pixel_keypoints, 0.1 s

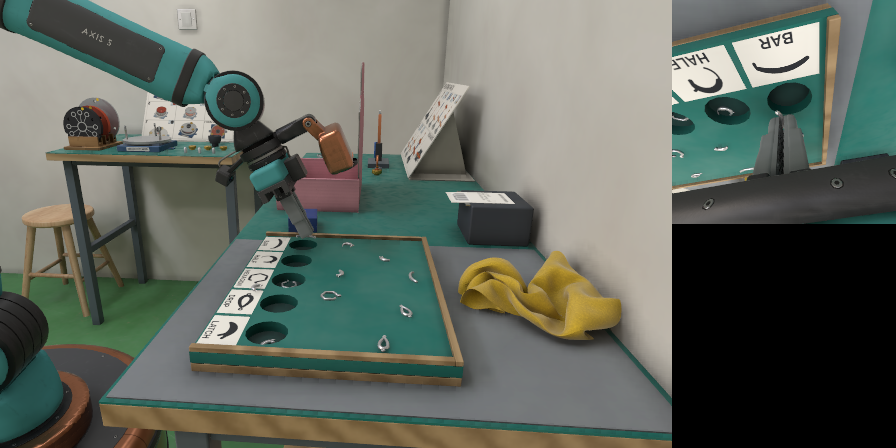R -51 7 748, 45 86 26, 6 -31 95, 3. Camera 303, 1 -95 -32

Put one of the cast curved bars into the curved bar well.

R430418525461519514465512519
